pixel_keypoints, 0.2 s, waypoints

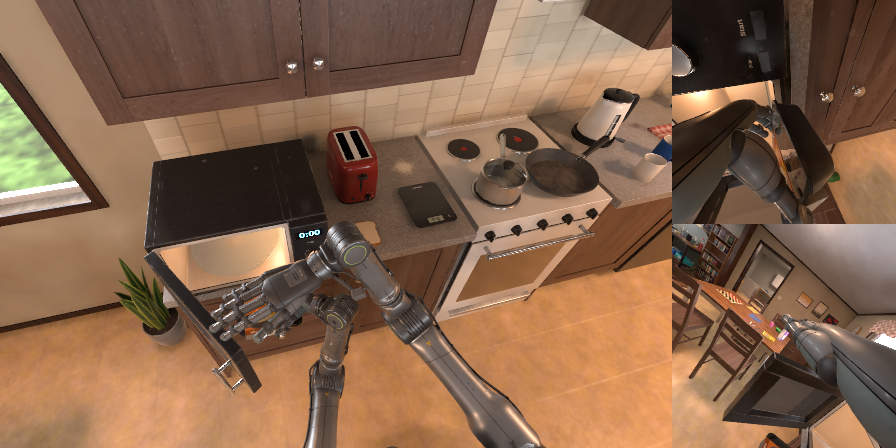R -140 219 778, -39 73 56, -78 6 -63, 35, tips 66 124 88, 32 171 115, 5 182 121, -21 173 116, -47 145 104. L -190 254 1086, -85 46 25, 25 78 -57, 114, tips 18 25 141, 25 -130 144, 6 -125 149, -15 -123 145, -34 -122 123. Camera 1952, 0 -64 -77

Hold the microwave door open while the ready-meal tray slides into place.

R454607531446652525428660531t500500500i500500500m500500500r500499500l499502496 L471605521442659521435600520t496489503i500513504m499511501l500500500
